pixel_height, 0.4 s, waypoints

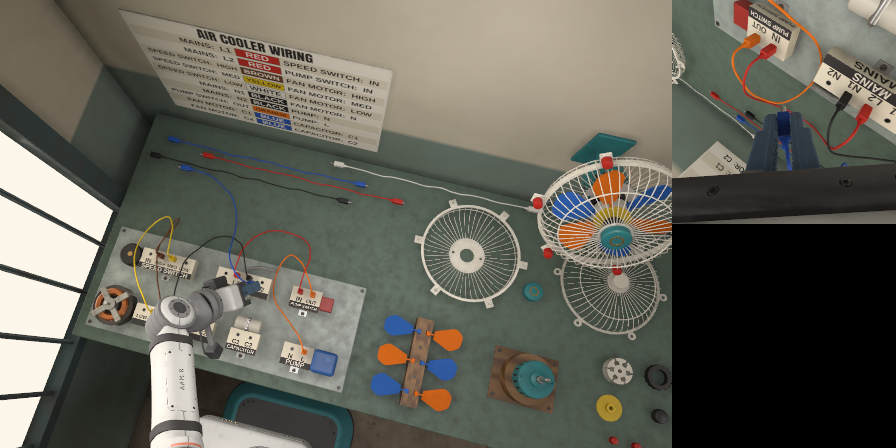R -180 1101 165, 50 78 38, -81 57 -10, 11. Base. Camera 1255, 0 96 27, 100 0 0

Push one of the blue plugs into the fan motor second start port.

R197323154531511549489
